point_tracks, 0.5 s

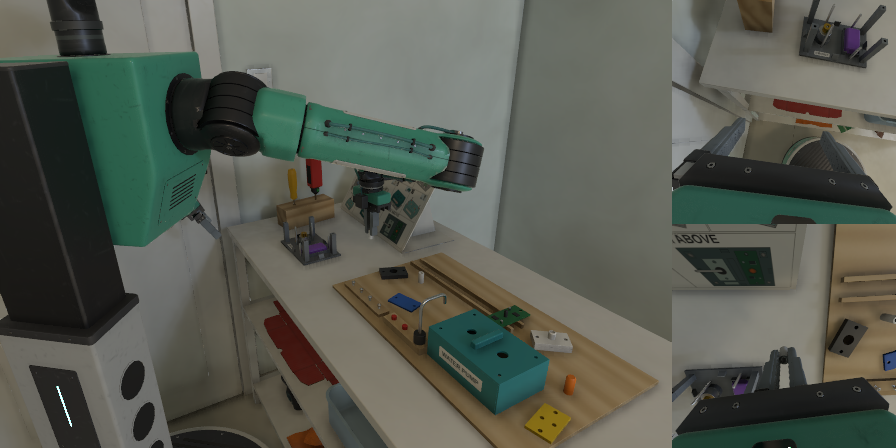R 99 17 1263, 3 92 39, 57 31 -76, 12. L -364 8 1302, 49 67 56, 46 34 -82, 110. Base. Camera 610, -3 -92 -40
0: (370.4, 188.6, 1.216)
1: (366.6, 227.1, 1.276)
2: (373.8, 230.7, 1.251)
10: (182.3, 196.9, 1.235)
11: (215.6, 234.0, 1.249)
12: (205.3, 218.4, 1.355)
base: (0.000, 0.000, 0.000)

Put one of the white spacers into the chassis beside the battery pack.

0: (326.5, 180.8, 1.260)
1: (326.2, 218.7, 1.316)
2: (329.3, 221.0, 1.300)
10: (182.2, 196.9, 1.235)
11: (215.6, 234.0, 1.249)
12: (205.3, 218.4, 1.355)
